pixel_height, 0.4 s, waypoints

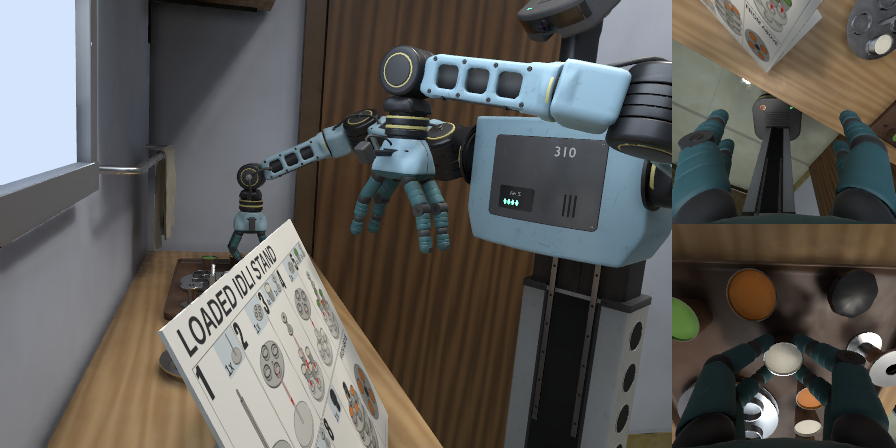R -201 353 1401, 0 100 -1, 97 0 24, 17, tips 19 -17 130, 19 16 130, -19 17 130, -19 -18 130. L 98 140 779, 0 100 0, -67 0 74, 112, tips 19 66 131, 19 -66 131, -19 -66 131, -19 66 131. Base. Camera 386, 1 17 99, 100 -7 0

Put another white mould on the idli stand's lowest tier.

R244251065500493500483t500507498i500487495m500487495r500514495 L397232246 B500500500
